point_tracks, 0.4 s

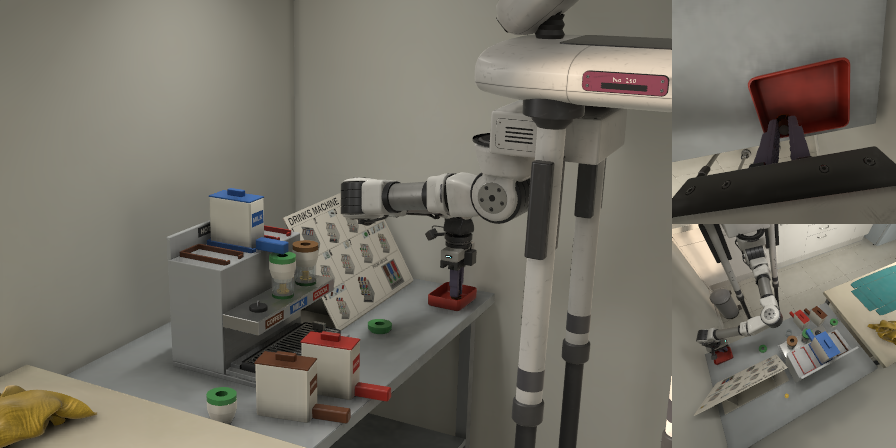R 306 170 2398, -1 96 27, 50 -23 83, 14. Base. Camera 878, 0 -96 -28
0: (457.1, 244.7, 2.366)
1: (452.5, 291.7, 2.384)
2: (457.7, 287.8, 2.412)
base: (0.000, 0.000, 0.000)

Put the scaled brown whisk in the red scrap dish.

0: (456.6, 252.0, 2.370)
1: (450.8, 299.8, 2.383)
2: (458.3, 294.1, 2.423)
